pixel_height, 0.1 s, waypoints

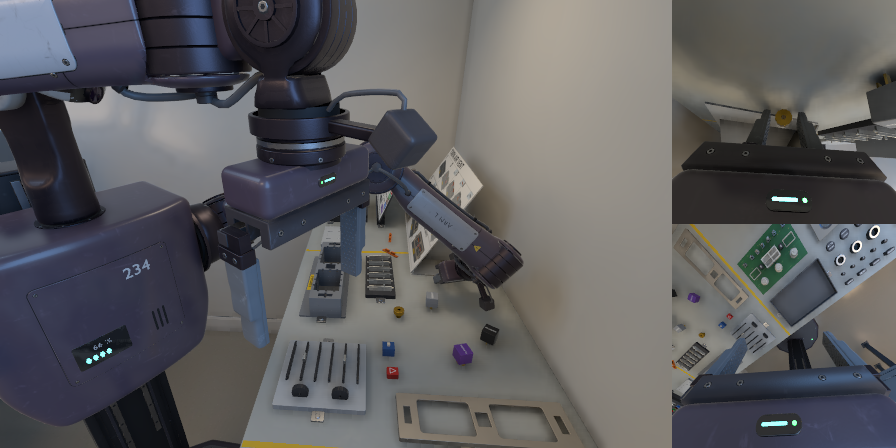R -26 181 244, 0 100 0, -63 0 -77, 110. L 280 518 744, -13 71 69, -98 0 -19, 38. Base. Camera 536, -1 43 90, 100 2 0

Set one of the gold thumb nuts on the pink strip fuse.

R309290355500500500500 L445277019501500499462 B500500500
